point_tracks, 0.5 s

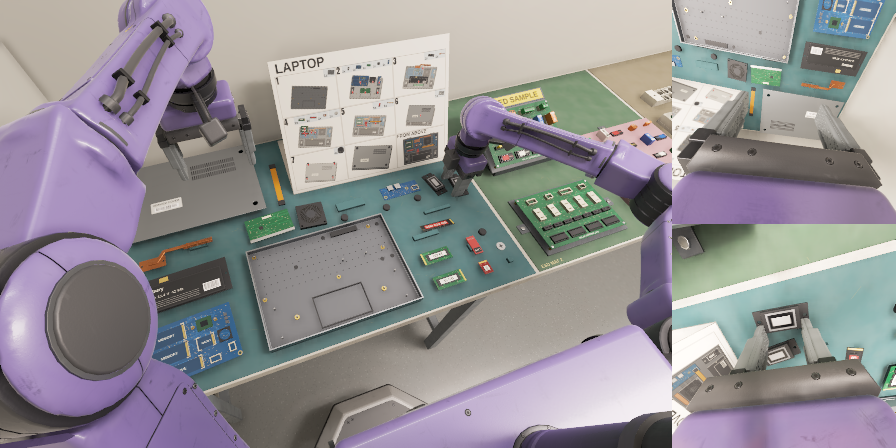R 294 -103 902, -2 54 84, 28 81 -51, 47. L -186 -98 562, -2 54 84, -95 26 -19, 94. Base. Camera 712, 2 -54 -84
0: (467.4, 148.0, 0.801)
1: (445.8, 172.2, 0.919)
2: (457.8, 192.2, 0.885)
10: (192.0, 96.1, 0.461)
11: (178.5, 168.8, 0.550)
12: (252.0, 152.1, 0.573)
base: (0.000, 0.000, 0.000)

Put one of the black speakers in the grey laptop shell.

0: (470.5, 140.1, 0.756)
1: (447.7, 167.4, 0.873)
2: (459.2, 186.5, 0.842)
10: (192.1, 96.0, 0.461)
11: (178.6, 168.7, 0.551)
12: (252.1, 152.1, 0.573)
